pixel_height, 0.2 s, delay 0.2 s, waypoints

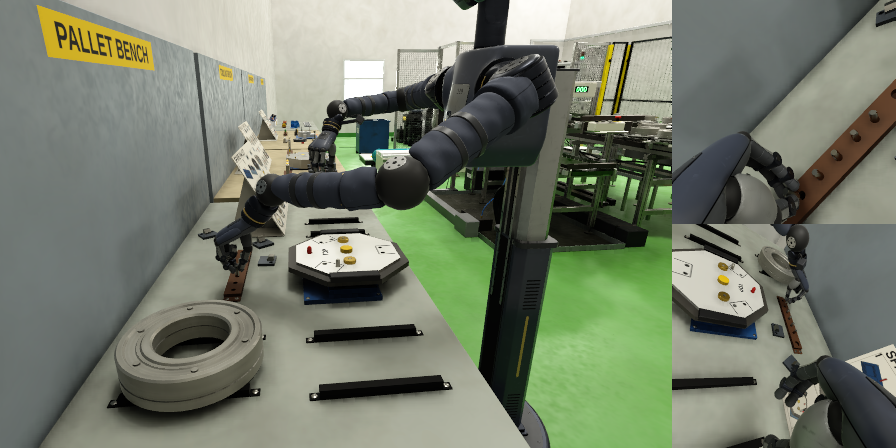R -36 270 1338, 1 100 0, -52 1 -85, 38, tips 15 20 124, 24 73 126, 6 73 125, -10 40 65, -22 39 59. L -243 407 879, 0 100 0, 99 0 -10, 1, tips 15 -37 124, 24 -53 125, 6 -53 126, -10 -40 59, -21 -40 53. Base. Camera 463, 0 32 95, 100 0 0

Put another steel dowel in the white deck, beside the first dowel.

R325171194500502500501t500500500m500500500r500500500l500500499 L263245109500540501499t500493498i499504498m500505498r499500499l500499499 B500500500
